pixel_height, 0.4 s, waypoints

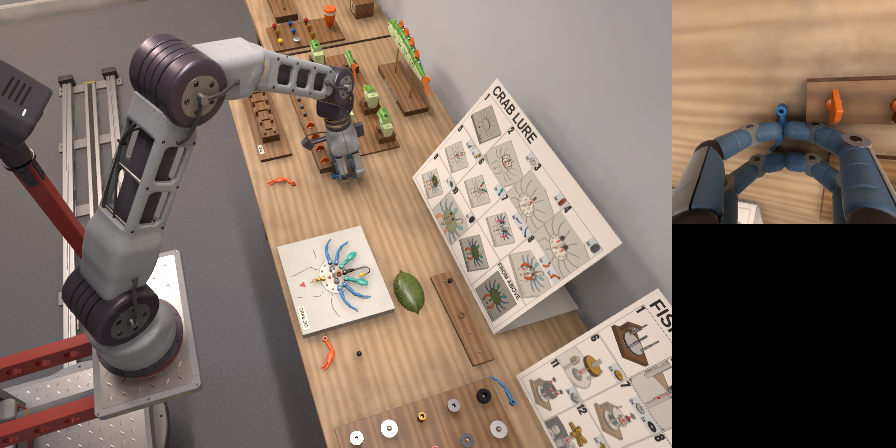R 38 926 801, 18 97 -13, -26 18 95, 1, tips 18 -9 131, 18 8 131, -18 7 130, -18 -6 130. Camera 929, 1 82 58, 100 -1 0

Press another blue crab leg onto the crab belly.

R348168023500500500499t500504498i500495497m500495497r500504497
